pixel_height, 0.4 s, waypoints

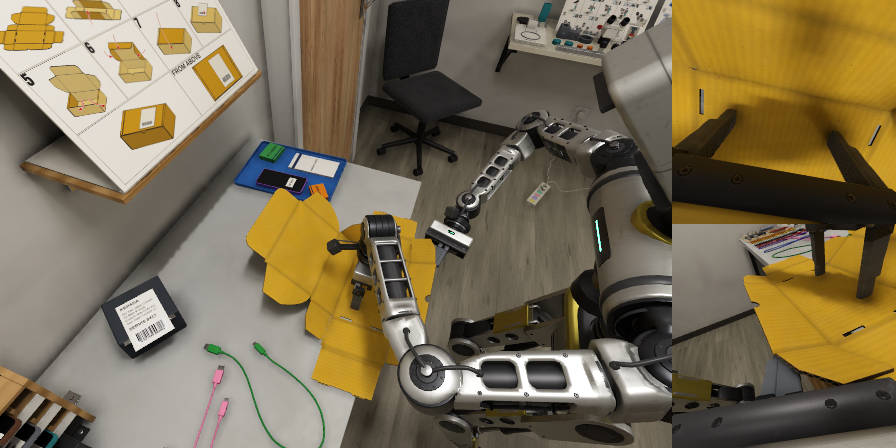R 275 763 519, -53 37 -76, -82 0 58, 0. L 100 755 466, -5 100 2, 34 0 94, 110. Base. Camera 770, 3 75 66, 100 -5 0

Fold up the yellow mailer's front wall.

R426264036516485491500 L362287003500500499500 B500500500
